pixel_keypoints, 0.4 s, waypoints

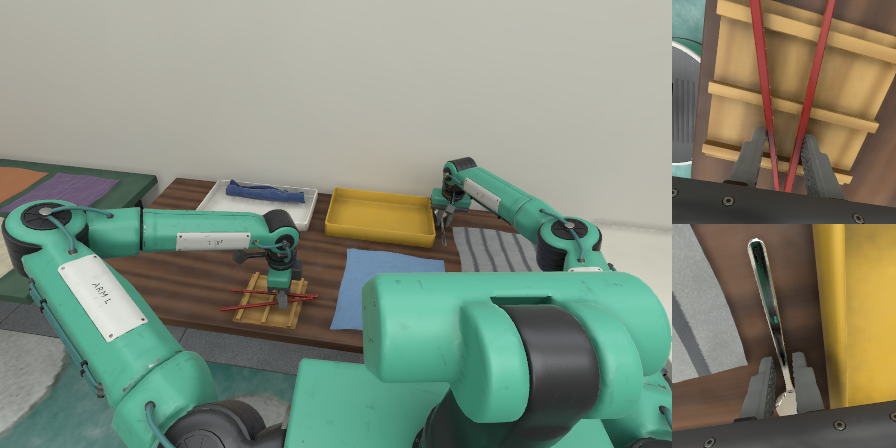R 345 -7 1128, -1 67 74, -99 -12 10, 17. L -125 179 854, -3 79 61, 7 -61 79, 34. Base. Camera 698, 4 -78 -62

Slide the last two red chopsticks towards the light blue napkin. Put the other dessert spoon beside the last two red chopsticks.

R614455500610496500601494499 L445554500450597497446618504 B500500500
